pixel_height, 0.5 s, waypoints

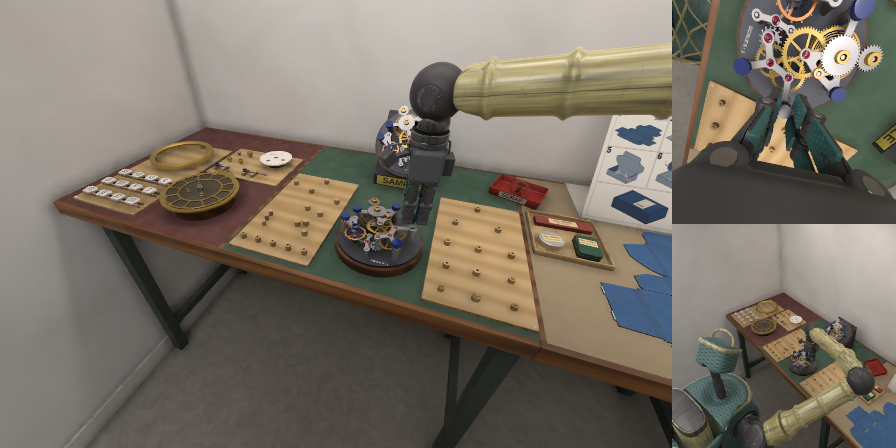R 162 356 500, 1 100 0, 16 0 99, 16. Base. Camera 453, 0 61 79, 100 0 0

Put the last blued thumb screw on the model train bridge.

R414214092500500500494 B500500500
